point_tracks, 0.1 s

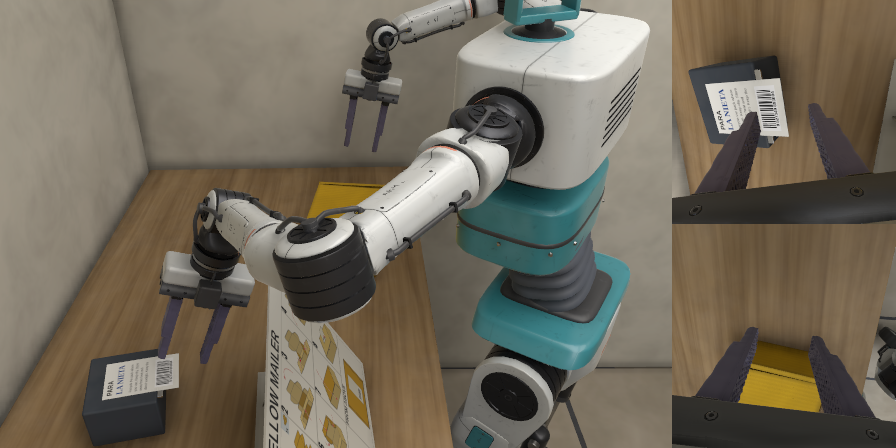R 61 -194 1513, -16 86 49, 98 20 -4, 56. L -237 198 986, -34 83 44, 92 20 35, 54. Base. Camera 804, -3 -84 -54
0: (369.6, 94.4, 1.454)
1: (344.8, 139.0, 1.515)
2: (375.9, 145.4, 1.512)
10: (202.7, 289.7, 0.933)
11: (206.7, 352.7, 0.999)
12: (159.6, 346.8, 0.974)
base: (0.000, 0.000, 0.000)

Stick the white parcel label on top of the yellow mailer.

0: (369.6, 94.4, 1.454)
1: (344.8, 139.1, 1.515)
2: (375.9, 145.4, 1.512)
10: (199.2, 295.0, 0.937)
11: (203.5, 357.5, 1.003)
12: (156.5, 351.8, 0.977)
